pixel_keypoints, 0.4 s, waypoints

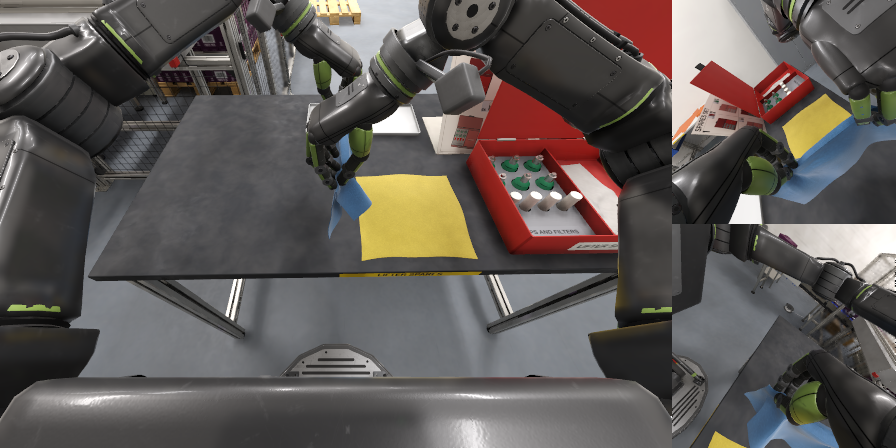R 3 -68 360, 0 58 82, -100 -1 1, 0, tips 16 43 122, 23 55 125, 4 55 125, -12 50 121, -28 52 109. L 3 -209 457, 1 57 82, -100 0 1, 0, tips 16 -47 123, 28 -52 126, 4 -54 125, -13 -48 122, -27 -50 109. Base. Head 0 55. Camera 471, 0 -57 -82

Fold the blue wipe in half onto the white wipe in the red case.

R503309499509430500496430499t502523488i497485493m501493497r500500500 L502219500495333500508333500t503475486i492516493m500507497r500500499l500499499 B500409500 E501500
